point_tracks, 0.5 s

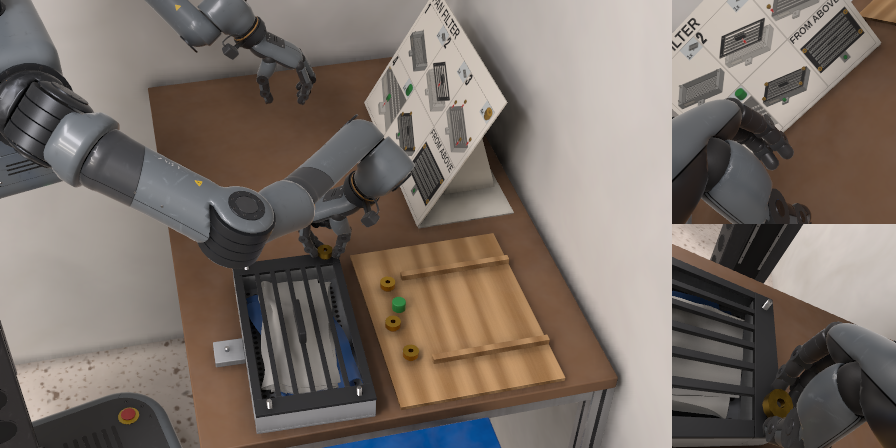R -20 44 1836, 0 76 65, -96 -19 22, 17, tips 16 27 123, 25 63 124, 6 58 124, -13 40 66. L -100 -251 2035, -1 74 67, -99 7 -9, 46, tips 17 -16 124, 26 -78 125, 6 -78 125, -15 -78 121. Base. Camera 1307, -1 -75 -66
0: (322.8, 195.3, 1.757)
1: (333.8, 250.0, 1.831)
2: (313.5, 245.9, 1.840)
3: (0.016, 0.027, 0.123)
4: (0.025, 0.063, 0.124)
5: (0.006, 0.058, 0.124)
6: (-0.013, 0.040, 0.066)
10: (282.5, 41.8, 1.955)
11: (267.2, 95.6, 2.032)
12: (300.8, 93.7, 2.038)
13: (0.017, -0.016, 0.124)
14: (0.026, -0.078, 0.125)
15: (0.006, -0.078, 0.125)
16: (-0.015, -0.078, 0.121)
base: (0.000, 0.000, 0.000)

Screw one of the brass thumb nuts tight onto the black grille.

0: (322.7, 195.0, 1.757)
1: (324.4, 251.5, 1.828)
2: (321.9, 244.1, 1.843)
3: (0.021, 0.060, 0.110)
4: (0.024, 0.047, 0.118)
5: (0.006, 0.043, 0.116)
6: (-0.013, 0.041, 0.060)
10: (282.2, 41.8, 1.954)
11: (267.0, 95.6, 2.031)
12: (300.6, 93.7, 2.037)
13: (0.017, -0.015, 0.124)
15: (0.006, -0.079, 0.124)
16: (-0.015, -0.079, 0.121)
